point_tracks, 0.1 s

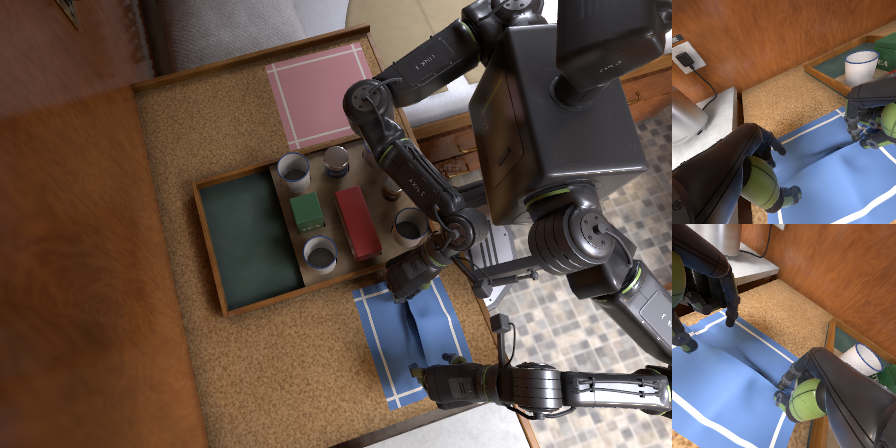R 145 148 945, 7 45 89, -92 38 -12, 0, tips 17 41 122, 17 56 125, 7 45 63, -10 43 56, -22 42 51. L 182 266 879, -9 3 100, 96 -26 10, 31, tips 15 -15 125, 15 -79 125, 7 -43 74, -10 -40 66, -22 -40 58. Base. Camera 969, 0 -32 -95
0: (409.9, 274.6, 0.838)
1: (409.9, 293.1, 0.946)
2: (401.1, 296.9, 0.944)
3: (0.017, 0.041, 0.122)
4: (0.017, 0.056, 0.125)
5: (0.007, 0.045, 0.063)
6: (-0.010, 0.043, 0.056)
7: (-0.022, 0.042, 0.051)
10: (451.7, 381.3, 0.760)
11: (442.5, 357.9, 0.882)
12: (417.3, 365.6, 0.877)
13: (0.015, -0.015, 0.125)
14: (0.015, -0.079, 0.125)
15: (0.007, -0.043, 0.074)
16: (-0.010, -0.040, 0.066)
17: (-0.022, -0.040, 0.058)
base: (0.000, 0.000, 0.000)

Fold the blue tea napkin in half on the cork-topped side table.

0: (411.0, 273.3, 0.827)
1: (410.9, 292.1, 0.935)
2: (402.1, 296.1, 0.933)
3: (0.016, 0.043, 0.121)
4: (0.016, 0.051, 0.123)
7: (-0.022, 0.042, 0.052)
10: (451.8, 381.2, 0.760)
11: (442.7, 357.7, 0.882)
12: (417.2, 365.5, 0.877)
13: (0.015, -0.014, 0.125)
